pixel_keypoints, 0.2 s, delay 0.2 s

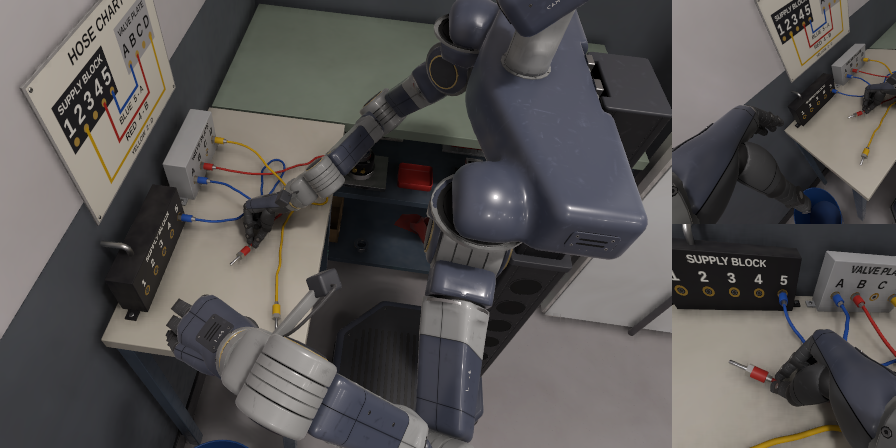R -191 36 1091, -30 86 41, -86 -43 27, 0, tips 17 36 126, 17 52 126, 6 44 68, -10 40 60, -21 40 55. L -136 142 621, -4 37 93, 84 52 -17, 96, tips 15 12 123, 21 -106 124, 4 -106 125, -13 -107 122, -28 -104 102. Base. Camera 909, 5 -61 -79

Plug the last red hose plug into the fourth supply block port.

R428439477419513479412507479t501530486i505473486m500500495r500501496l500501497 L377635500 B500500500
